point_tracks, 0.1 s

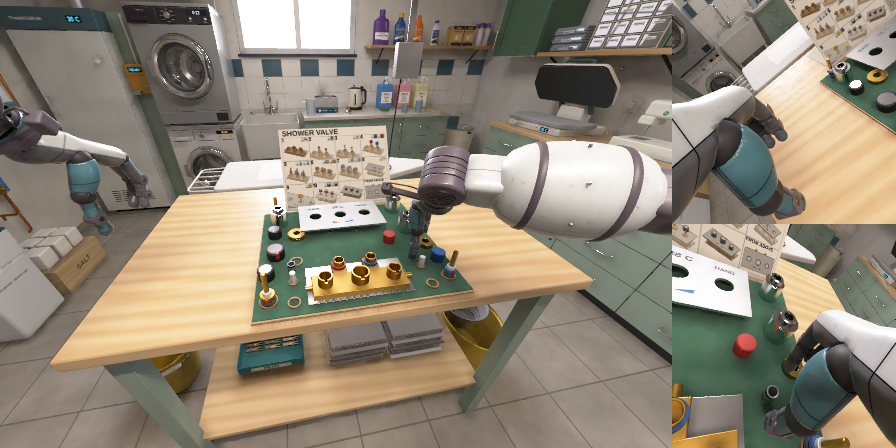R 211 39 661, 0 84 55, 34 -52 79, 40, tips 22 15 154, 21 97 155, 9 55 93. L -411 -25 482, 0 83 55, 0 55 -83, 75, tips 21 -11 154, 30 -105 155, 6 -106 154. Base. Head -10 33. Camera 478, 0 -84 -55
0: (423.7, 197.4, 0.595)
1: (413.6, 244.4, 0.637)
2: (415.7, 231.7, 0.684)
3: (0.022, 0.015, 0.154)
4: (0.021, 0.097, 0.155)
5: (0.009, 0.055, 0.093)
10: (88.0, 147.8, 0.416)
11: (102.9, 223.5, 0.443)
12: (138.2, 198.5, 0.522)
13: (0.021, -0.011, 0.154)
14: (0.030, -0.105, 0.155)
15: (0.006, -0.106, 0.154)
base: (0.000, 0.000, 0.000)
head: (-0.173, 0.577)

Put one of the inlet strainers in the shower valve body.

0: (423.8, 197.2, 0.594)
1: (413.9, 243.0, 0.641)
2: (415.5, 232.7, 0.679)
3: (0.022, 0.024, 0.154)
4: (0.022, 0.090, 0.155)
5: (0.009, 0.054, 0.093)
10: (87.7, 147.8, 0.416)
11: (102.6, 223.7, 0.442)
12: (138.2, 198.5, 0.522)
13: (0.022, -0.010, 0.154)
14: (0.030, -0.106, 0.155)
head: (-0.173, 0.579)
